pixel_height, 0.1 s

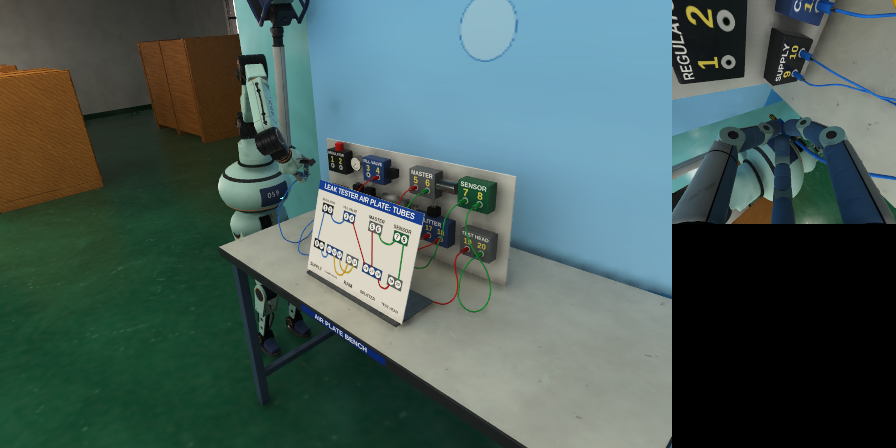R -157 493 1546, 31 68 67, -71 63 -32, 6, tips 0 -12 146, 10 3 145, -10 3 145. Base. Camera 738, -3 41 91, 100 7 0

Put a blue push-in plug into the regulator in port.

R313168263507504506494t500500500i490499495m510499495 B500500500
